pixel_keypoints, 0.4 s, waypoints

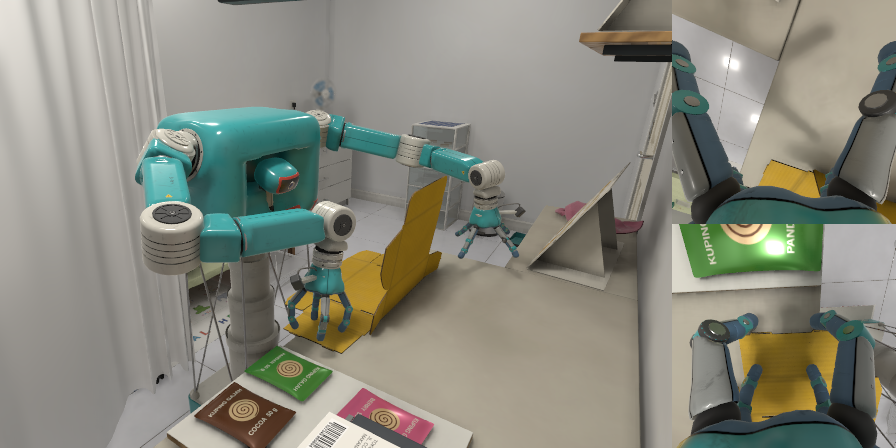R -36 202 861, -14 97 18, -17 -20 96, 81, tips 0 -44 123, 44 0 123, 0 50 125, -48 0 124. L 416 66 1204, 11 91 40, 55 28 -78, 126, tips 0 98 106, 99 0 106, 0 -96 109, -96 0 109. Base. Camera 1327, 2 -94 -34

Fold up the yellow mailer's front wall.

R489561499484662502478632496t500500500i500500500m500494498r504500499 L649474501670546505628520504t500500500i500500500m500497497r497500496 B500500500
